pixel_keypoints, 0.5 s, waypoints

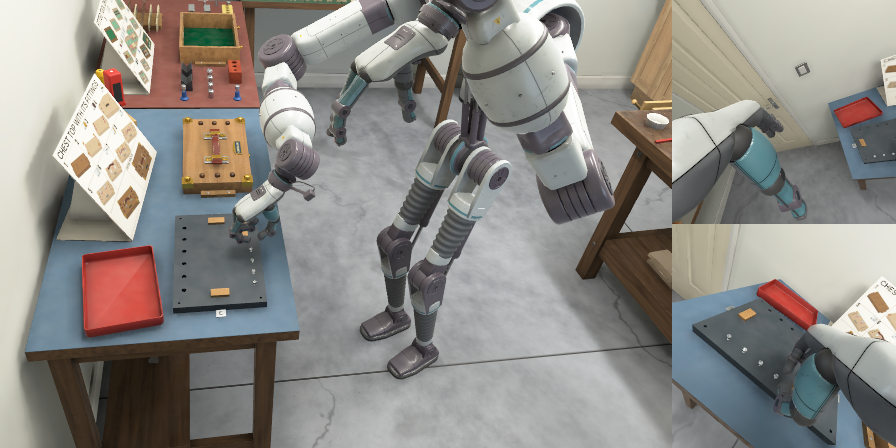R -215 41 1573, -10 76 64, -93 16 -33, 6, tips 24 39 133, 27 77 135, 9 54 93. L 62 -168 979, -10 76 64, 86 -26 44, 119, tips 21 14 152, 30 -130 154, 6 -130 154. Base. Camera 1906, 10 -76 -64

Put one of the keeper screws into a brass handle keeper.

R414483503419534503408537502t500500499i500500500m500500500 L548241500 B500500500
